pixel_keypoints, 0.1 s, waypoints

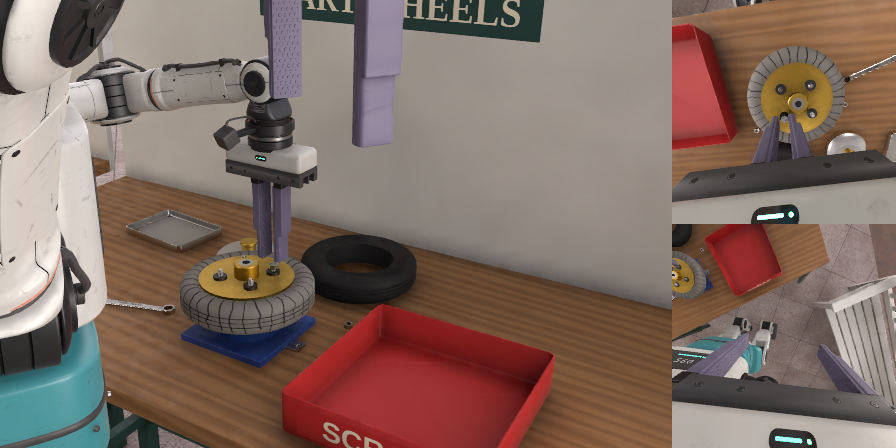R -8 -85 531, -1 92 39, 44 35 -82, 128. L -95 40 1146, -1 92 39, -86 -21 46, 18. Base. Camera 620, 1 -92 -39

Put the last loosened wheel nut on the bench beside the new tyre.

R489094500 L435429501436534509437549494 B500500500
